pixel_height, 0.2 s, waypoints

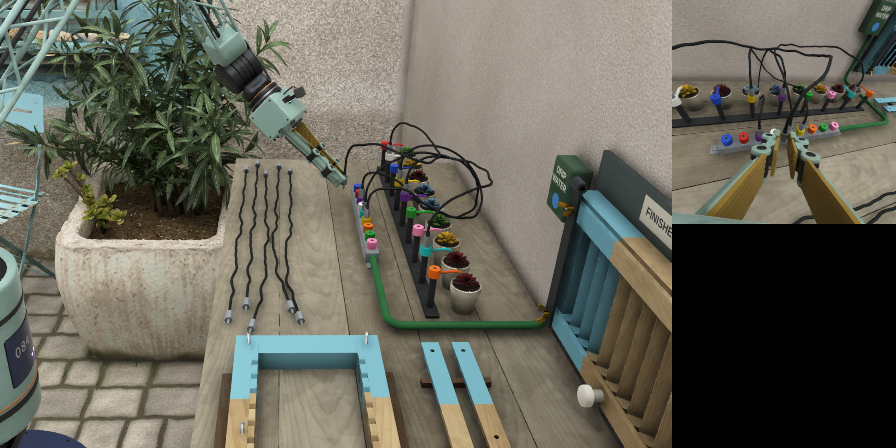R 32 634 1509, 71 66 -23, -26 -5 -96, 14. Base. Camera 756, 2 45 89, 100 -5 0

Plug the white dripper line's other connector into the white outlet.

R349183096505499497486 B500500500
